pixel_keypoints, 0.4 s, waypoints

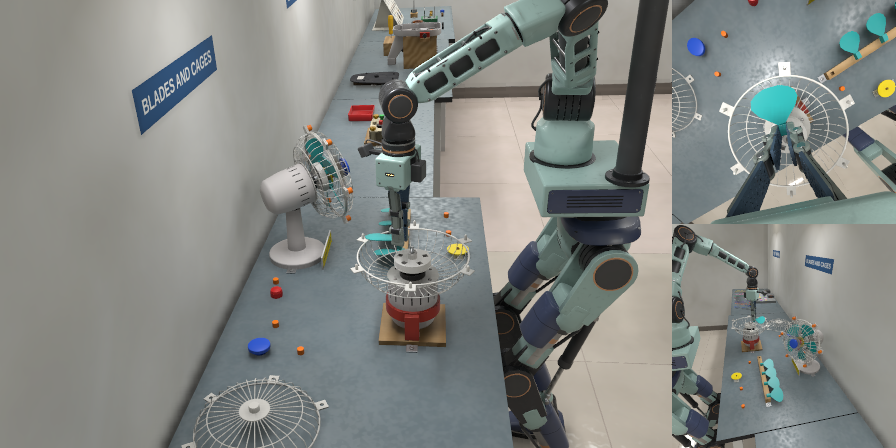R 131 20 1330, 6 88 47, 44 -45 78, 11. Base. Camera 863, -6 -89 -46

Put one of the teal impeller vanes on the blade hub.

R561437505561520507564513500
